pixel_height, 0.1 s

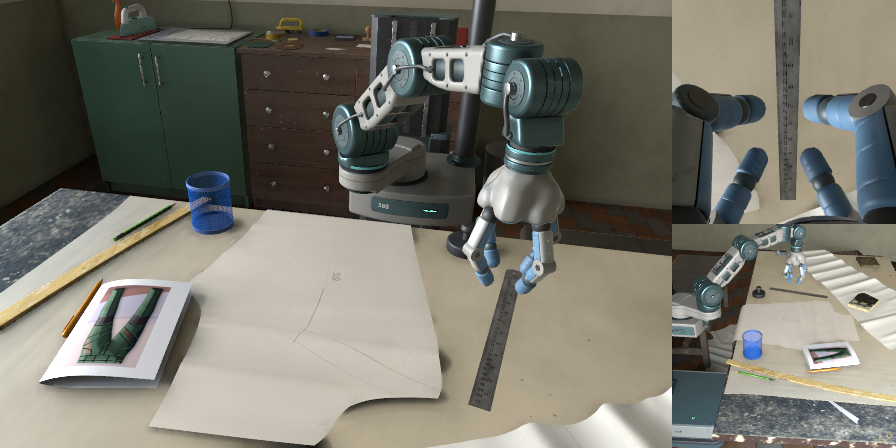R 250 424 631, 0 100 -2, 35 -2 -94, 49, tips 0 -34 157, 34 0 158, 0 34 158, -34 0 158. Camera 512, 0 49 87, 100 -1 0

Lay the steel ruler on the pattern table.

R509287066502499500500t500500500i500500500m500500500r500500500
